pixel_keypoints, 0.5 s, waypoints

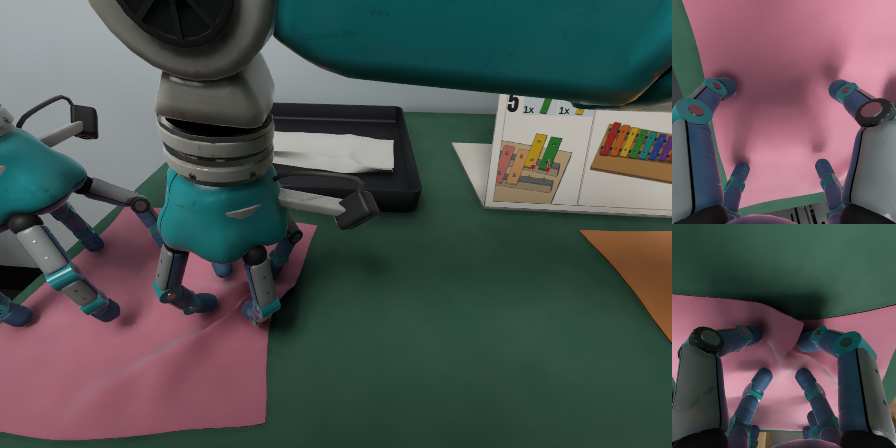R -88 55 259, -16 74 65, -75 34 -57, 45, tips 0 -34 122, 25 0 120, 0 25 121, -25 0 122. L -218 43 268, 17 76 62, 76 -51 41, 104, tips 0 58 124, 60 0 123, 0 -60 123, -55 0 124. Base. Head 4 40. Camera 226, 0 -77 -64

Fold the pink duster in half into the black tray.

R393421489449560525349635465t500486501i521500503m500522502r479500501 L139399510314529490194625528t500496499i493500500m500508500r503500499 E500501
